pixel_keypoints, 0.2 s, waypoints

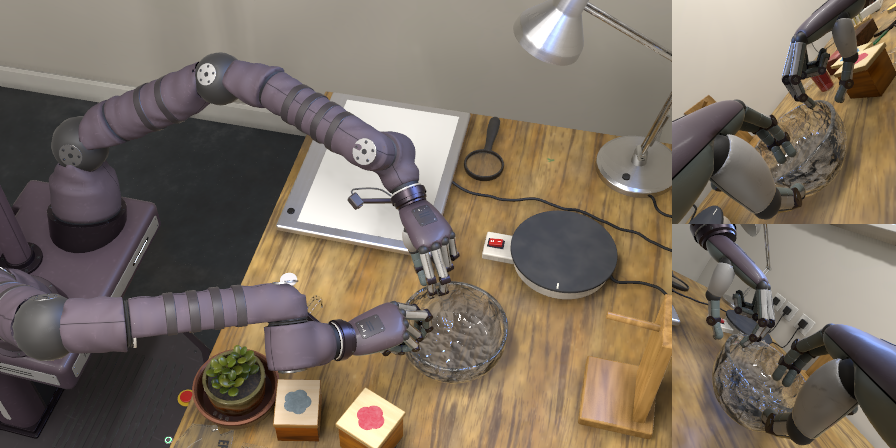R 121 197 1584, 52 39 76, 76 -63 -19, 35, tips 15 17 139, 23 66 141, 6 67 141, -9 32 71, -22 32 62. L 168 110 1671, 21 87 44, -35 -36 87, 32, tips 15 -18 140, 24 -65 140, 6 -65 140, -8 -32 70, -22 -32 63. Camera 1428, -5 -65 -76

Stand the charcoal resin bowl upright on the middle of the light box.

R535652515555699514581667514t500500500i500500500m500500500r500500500l500500499 L579517513584591514598611512t500500500i500500500m500500500r500500500l500500500
